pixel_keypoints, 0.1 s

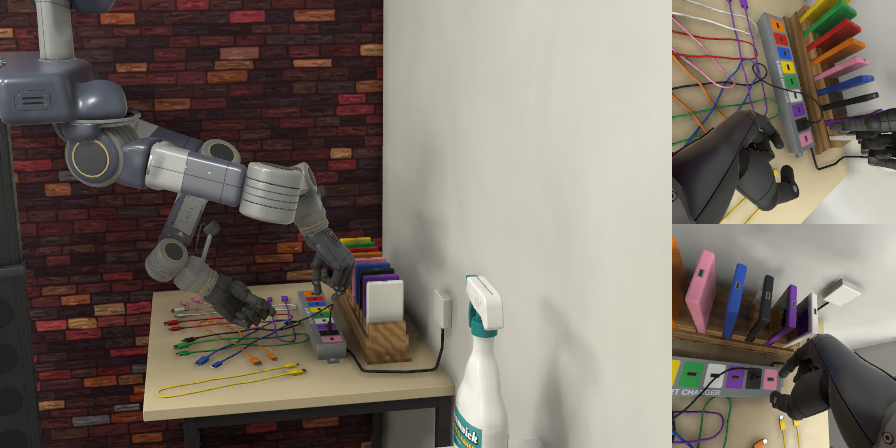R -18 138 1825, -24 91 35, 93 31 -18, 10, tips 15 29 125, 15 65 125, 7 43 74, -10 40 66, -21 39 60. L -125 176 1803, 87 37 -33, -20 -36 -91, 13, tips 17 -27 107, 17 -67 108, 6 -44 74, -10 -40 66, -21 -39 60. Base. Camera 739, -1 -97 -26

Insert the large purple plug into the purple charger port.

R506522494484595498494602498t500500500i500500500m500500500r500500500l500500500 L382606493436622501437631497t500500499i500500500m500500499r500500500l500500500 B500500500
